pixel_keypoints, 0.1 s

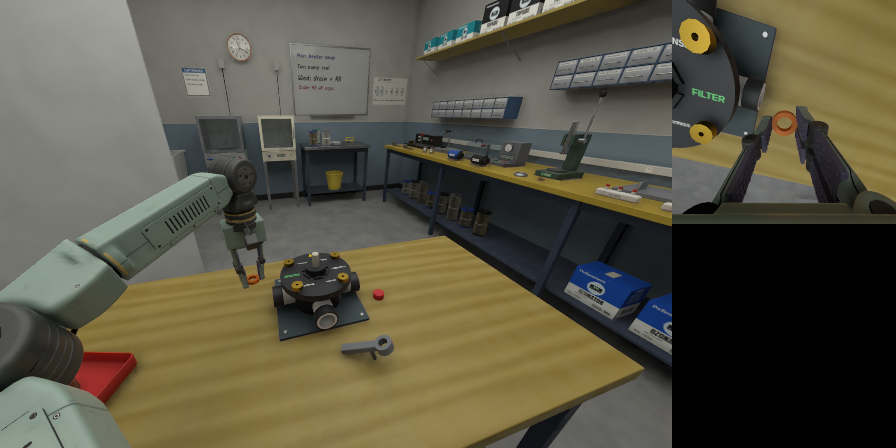R -206 124 576, 0 91 42, -85 23 -48, 29. Base. Camera 468, 0 -90 -43

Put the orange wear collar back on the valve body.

R415476467432542470414551470 B500500500
